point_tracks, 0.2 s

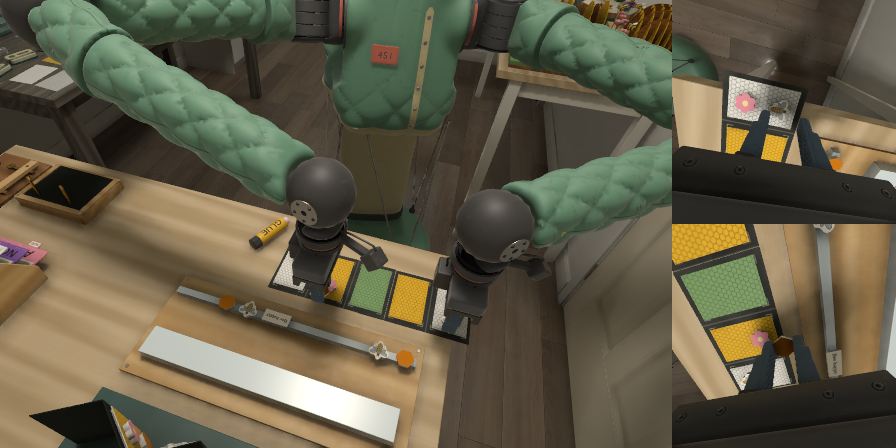R -24 104 635, -3 68 73, -31 69 -66, 23. L 184 143 620, -2 68 73, -30 70 -65, 35. Camera 585, 3 -68 -73
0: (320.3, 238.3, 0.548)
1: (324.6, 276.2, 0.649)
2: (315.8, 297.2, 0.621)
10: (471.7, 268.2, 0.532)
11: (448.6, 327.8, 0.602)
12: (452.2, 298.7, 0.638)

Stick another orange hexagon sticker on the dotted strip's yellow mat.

0: (328.6, 223.5, 0.570)
1: (330.6, 264.7, 0.668)
2: (324.6, 279.4, 0.647)
10: (457.5, 278.8, 0.509)
11: (435.0, 340.3, 0.578)
12: (439.9, 307.7, 0.616)
